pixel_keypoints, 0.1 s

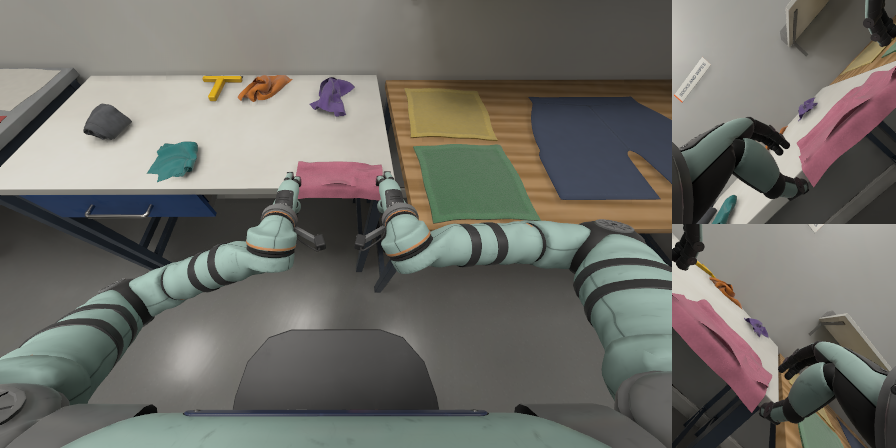R 107 -68 536, 0 -5 100, -1 -100 -5, 45, tips 12 11 105, 18 68 105, 3 68 105. L -94 -66 535, 0 -5 100, 1 100 5, 45, tips 13 -11 105, 18 -68 106, 4 -68 105. Base. Head 0 50. Camera 1305, 0 -50 -87

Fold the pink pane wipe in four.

R554465523542481523542437507t500498500i500502500m500503500 L449466524460482524460438508t500502500i500498500m500498500 B500500500
